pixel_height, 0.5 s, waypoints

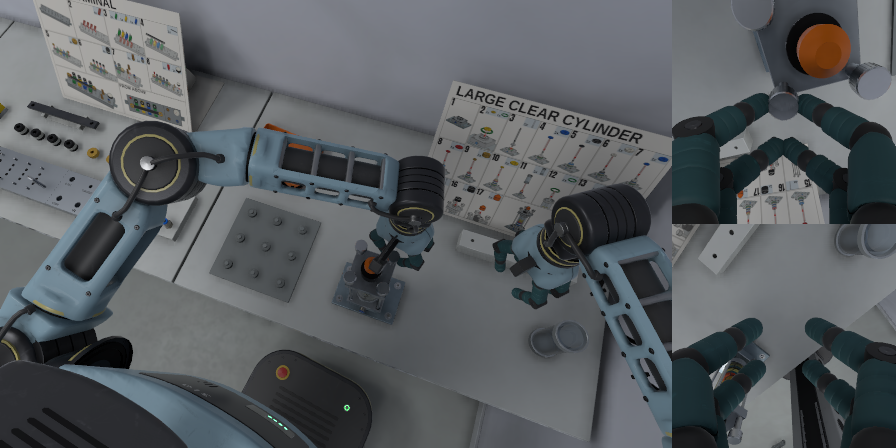R 259 625 163, 0 100 0, 42 0 -91, 30, tips 18 -23 131, 19 23 131, -19 23 131, -19 -23 131. L 80 672 226, 0 100 0, -80 0 60, 16, tips 18 15 131, 19 -17 132, -19 -6 128, -19 5 128. Base. Camera 886, -4 93 38, 100 5 0

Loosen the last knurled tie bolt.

R518273261500500500499t500500500i500500500m500500500r500500500 L399243233500500500507t500504500i500496500m500496500r500504500 B500500500
